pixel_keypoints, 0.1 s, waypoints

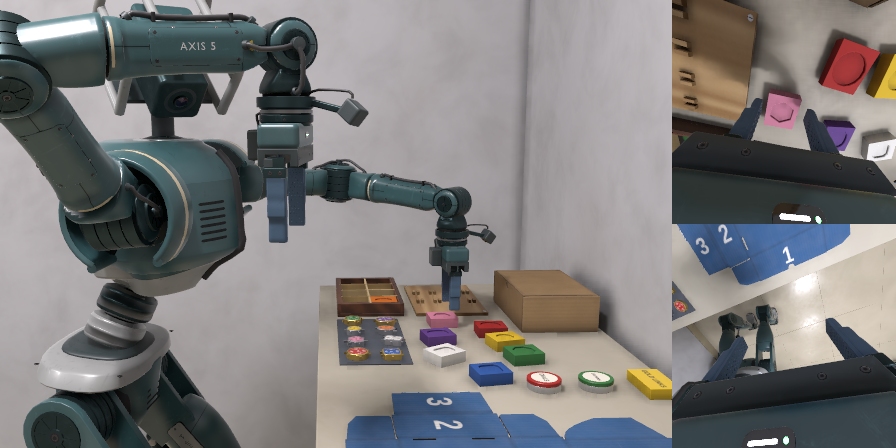R -58 -1 833, 1 99 16, -12 16 -98, 110. L 242 161 1453, 0 99 16, 6 16 -99, 59. Base. Camera 1246, -1 -99 -16

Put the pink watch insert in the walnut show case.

R450349500 L611530500
